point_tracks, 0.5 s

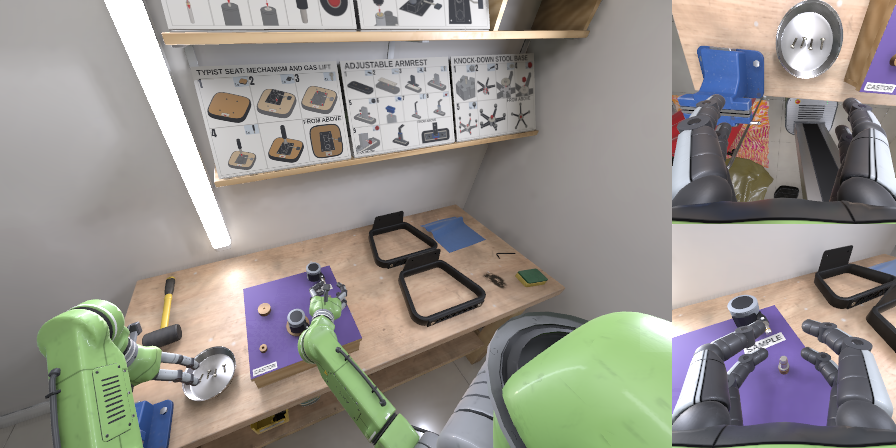R -20 221 822, 9 -26 96, 99 7 -8, 40, tips 18 -28 146, 18 28 147, -18 28 146, -18 -28 147. L -396 364 543, 0 78 63, 92 -25 31, 126, tips 18 74 147, 18 -74 147, -18 -74 147, -18 74 147. Base. Camera 850, 0 -78 -63
0: (324.2, 310.1, 0.707)
1: (320.3, 288.0, 0.825)
2: (337.8, 289.5, 0.820)
3: (0.018, -0.028, 0.146)
4: (0.018, 0.028, 0.147)
5: (-0.018, 0.028, 0.146)
6: (-0.018, -0.028, 0.147)
10: (127.8, 364.3, 0.467)
11: (192.7, 372.2, 0.565)
12: (117.4, 402.3, 0.520)
13: (0.018, 0.074, 0.147)
14: (0.018, -0.074, 0.147)
15: (-0.018, -0.074, 0.147)
16: (-0.018, 0.074, 0.147)
base: (0.000, 0.000, 0.000)

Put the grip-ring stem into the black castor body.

0: (324.0, 314.9, 0.725)
1: (325.6, 293.0, 0.842)
2: (331.9, 293.6, 0.840)
3: (0.018, -0.007, 0.141)
4: (0.018, 0.000, 0.138)
5: (-0.018, 0.001, 0.138)
6: (-0.018, 0.000, 0.138)
10: (127.8, 364.2, 0.467)
11: (192.7, 372.2, 0.565)
12: (117.4, 402.2, 0.520)
